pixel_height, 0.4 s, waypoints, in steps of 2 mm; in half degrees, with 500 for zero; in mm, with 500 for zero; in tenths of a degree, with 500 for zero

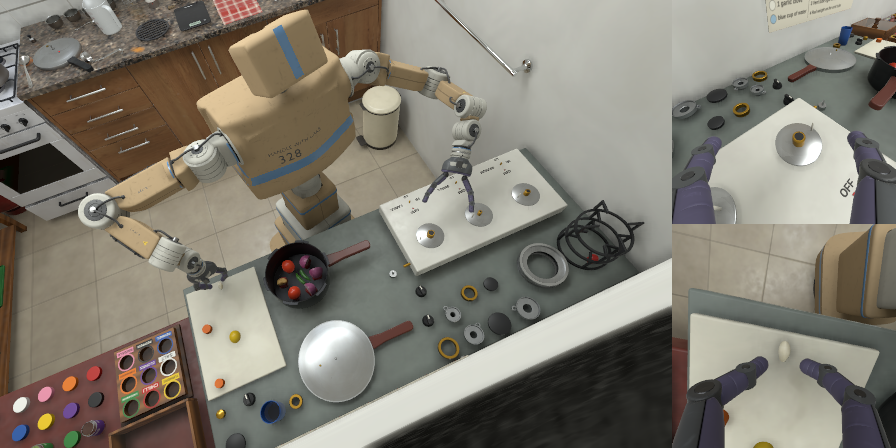R -512 1109 373, -1 100 2, 85 0 53, 32, tips 0 -24 146, 0 24 146. L 284 985 578, -25 53 -81, -96 0 30, 126, tips 0 75 146, 0 -74 147. Base. Camera 1970, -7 88 46, 100 8 0

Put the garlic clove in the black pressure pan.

R218284414499502500499t500500500i500500500 L447202492500500500500i500500500 B500500500
